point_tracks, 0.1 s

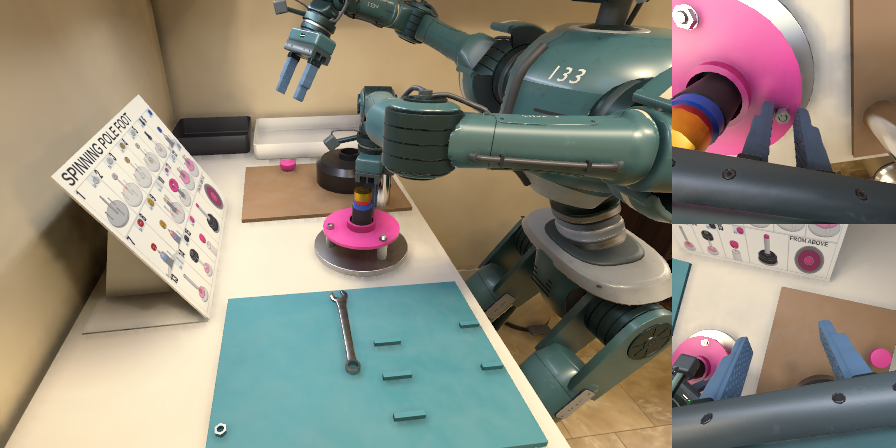R -95 -279 857, -42 88 21, -56 -44 70, 66. L 72 -41 854, -1 86 52, 28 -49 82, 21. Base. Camera 477, 0 -86 -52
0: (313.3, 33.8, 0.833)
1: (299.9, 94.2, 0.827)
2: (280.1, 85.7, 0.888)
10: (373.1, 148.9, 0.792)
11: (371.7, 199.1, 0.871)
12: (367.6, 208.0, 0.837)
base: (0.000, 0.000, 0.000)

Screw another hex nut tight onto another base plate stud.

0: (313.3, 33.8, 0.833)
1: (300.0, 94.1, 0.827)
2: (280.1, 85.7, 0.888)
10: (373.1, 148.7, 0.793)
11: (367.0, 199.0, 0.871)
12: (372.8, 208.0, 0.837)
